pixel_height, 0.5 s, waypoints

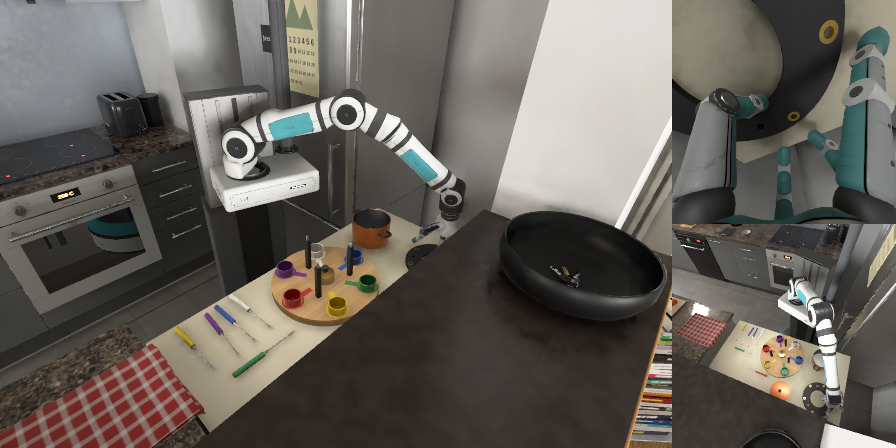R 397 782 1048, 13 97 20, 54 -24 81, 66, tips 0 -43 147, 107 -34 135, 24 32 146, -23 33 147, -111 -36 131. Base. Camera 809, 0 55 83, 100 0 0

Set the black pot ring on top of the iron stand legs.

R451235026500500500498t500504499i504499496m499499500r500500500l497499497 B500500500
